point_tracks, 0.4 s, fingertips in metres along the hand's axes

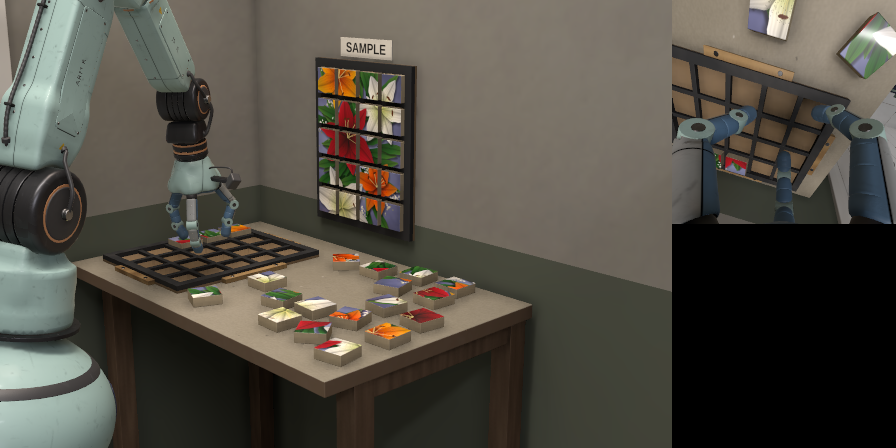R -241 21 1726, 7 93 37, -89 23 -40, 71, tips 0 -43 146, 38 22 147, -37 22 146. Base. Camera 542, -1 -97 -26
0: (192.6, 171.5, 1.682)
1: (224.7, 228.7, 1.744)
2: (177.1, 240.6, 1.708)
3 thumb: (0.000, -0.043, 0.146)
4 index: (0.038, 0.022, 0.147)
5 middle: (-0.037, 0.022, 0.146)
base: (0.000, 0.000, 0.000)

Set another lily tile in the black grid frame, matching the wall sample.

0: (206.6, 190.9, 1.598)
1: (236.2, 256.1, 1.646)
2: (183.6, 262.6, 1.616)
5 middle: (-0.038, 0.022, 0.146)
